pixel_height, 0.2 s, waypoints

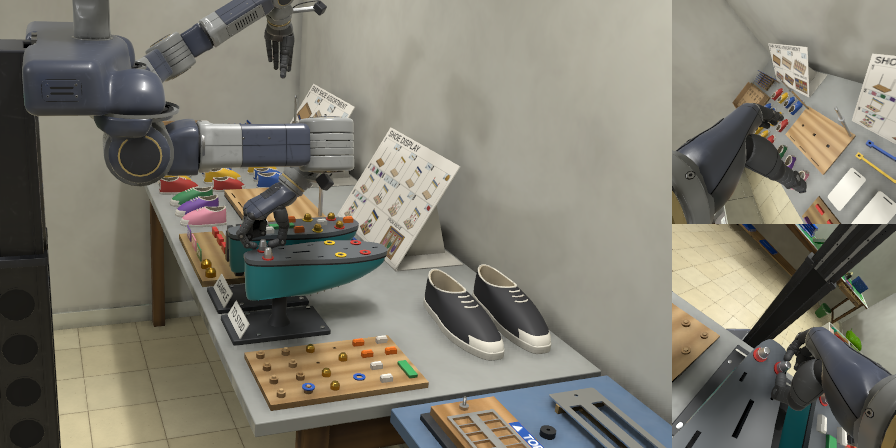R -118 599 1511, -5 100 -2, -92 -5 -39, 11, tips 18 28 107, 18 65 108, 7 45 66, -10 41 58, -22 41 52. L -115 325 2091, 0 100 0, -2 0 -100, 96, tips 15 12 123, 21 -106 124, 4 -106 125, -13 -107 122, -28 -104 102. Base. Camera 753, 2 33 94, 100 -6 0

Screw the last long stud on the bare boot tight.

R260249154499443499500t500500500i500500500m500500506r500500504l501499503 L284069429500500500500 B500500500
